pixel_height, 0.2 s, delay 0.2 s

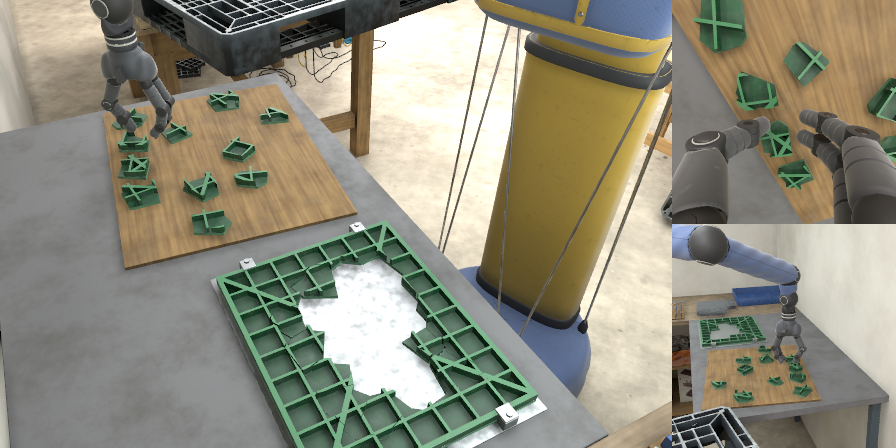R -417 668 1107, 1 100 0, 99 -1 -12, 36, tips 0 -30 176, 15 29 178, -15 29 178. Base. Camera 754, 0 65 76, 100 0 0

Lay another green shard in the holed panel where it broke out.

R126105087500508501501t500500500i500500500m500500500 B500500500
